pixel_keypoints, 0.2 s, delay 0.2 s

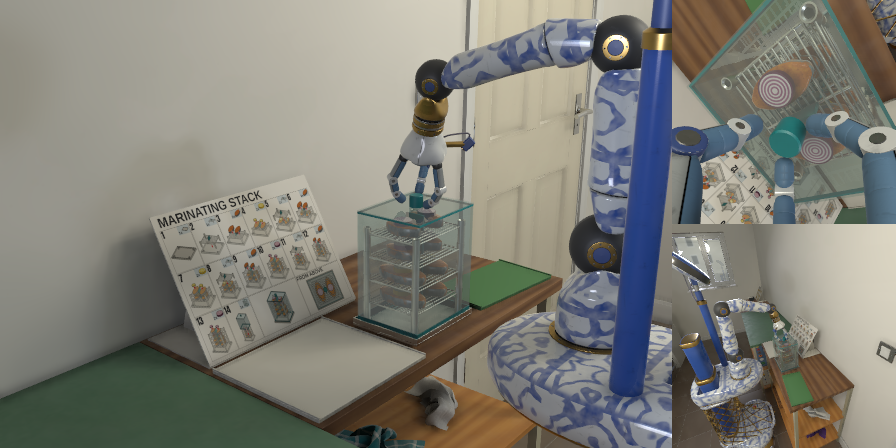R 160 -57 1595, -8 82 57, -31 52 -79, 42, tips 0 -29 147, 26 15 146, -25 15 146. Base. Camera 704, -1 -95 -30

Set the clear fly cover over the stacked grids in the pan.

R595337482590407484582431481t500500500i500500500m500500500 B500500500
